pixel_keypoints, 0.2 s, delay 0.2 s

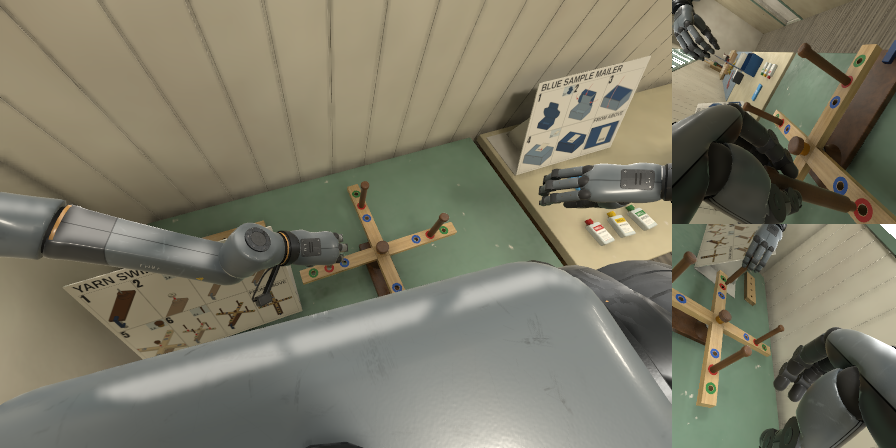R 459 -48 545, -12 12 99, -97 -22 -9, 38, tips 17 20 123, 26 74 125, 6 74 124, -15 74 121. L -19 72 617, 11 12 99, -99 10 10, 9, tips 17 -34 123, 25 -59 124, 6 -60 125, -13 -54 121. Base. Head -14 64. Camera 792, 0 -44 -90

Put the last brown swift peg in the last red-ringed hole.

R791441500734469501707458500t500500500i500501500r500500500 L484543534488546526496546527t503480492i499513495m500509496r500500500 B500500500
